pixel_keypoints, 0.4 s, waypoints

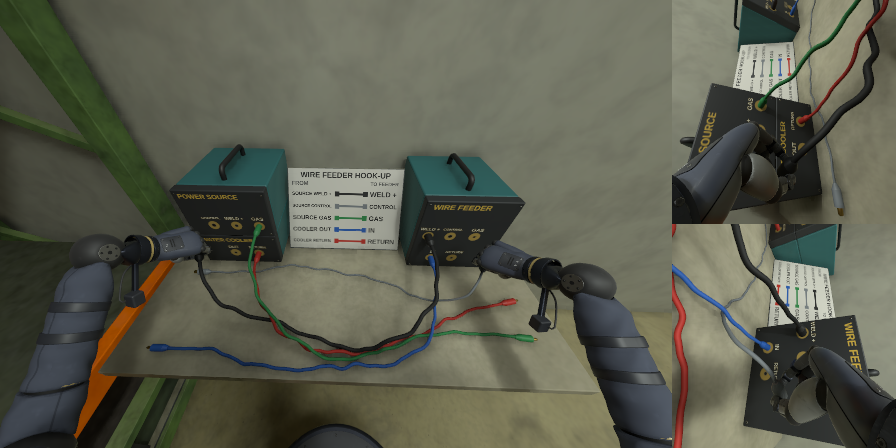R 412 115 624, 28 21 94, -82 -44 35, 6, tips 17 31 124, 17 60 125, 7 45 63, -10 43 56, -22 42 51. L -383 86 628, -21 29 93, -87 37 -31, 9, tips 13 -29 124, 16 -61 125, 6 -45 62, -10 -42 56, -22 -41 51. Base. Head 0 42. Camera 636, 0 -74 -67

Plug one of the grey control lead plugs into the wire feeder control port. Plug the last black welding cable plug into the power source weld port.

R668557458640555484634550471t501523492i503479492m500499501r500500500l500500500 L343525458371536480378533467t505470488i506528487m500500500r500500500l501501501
